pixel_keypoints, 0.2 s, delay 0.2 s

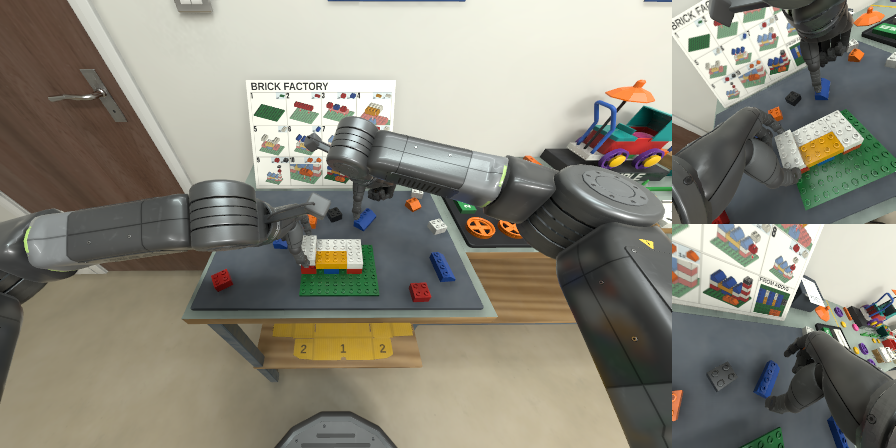R 75 -48 552, 0 70 72, 59 -58 56, 48, tips 15 4 125, 15 90 126, 6 44 74, -10 40 66, -22 40 59. L -61 46 459, 26 67 69, 0 72 -70, 39, tips 16 -10 124, 15 -84 125, 6 -45 63, -10 -43 56, -22 -42 51. Base. Head 0 34. Camera 435, 0 -70 -72

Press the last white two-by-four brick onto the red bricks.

R535404500523480504535460496t500501500i500500500m500500500r500501499l500500499 L447476523470550531472525507t501485499i501515499m500501500r500501500l500500500 B500500500
